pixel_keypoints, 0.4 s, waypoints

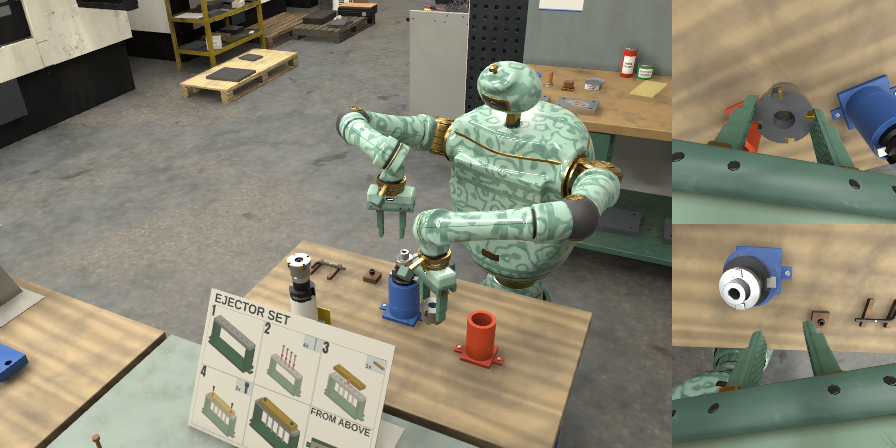R 138 20 1542, 5 85 52, -97 -7 22, 40. L 218 188 1394, 6 86 50, -39 -44 81, 56. Base. Camera 1035, -6 -85 -52

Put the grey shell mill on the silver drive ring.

R533456580544518574524511581 L576464532572521528580543533 B500500500
